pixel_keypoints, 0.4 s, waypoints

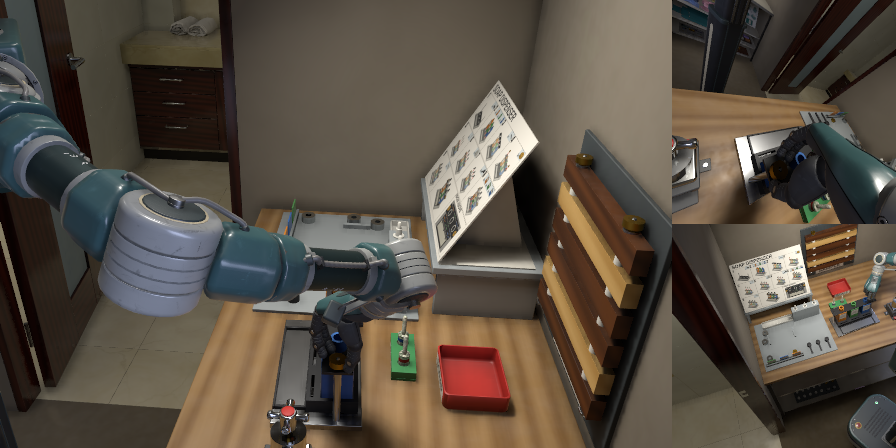R 2 200 918, -2 88 47, -66 -37 66, 34, tips 15 22 124, 24 71 125, 6 71 125, -10 40 66, -22 40 59. Base. Camera 750, 2 -88 -47

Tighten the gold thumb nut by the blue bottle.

R502599499518703510483689490t500500500i500500500m500499500r500500501l501499501 B500500500
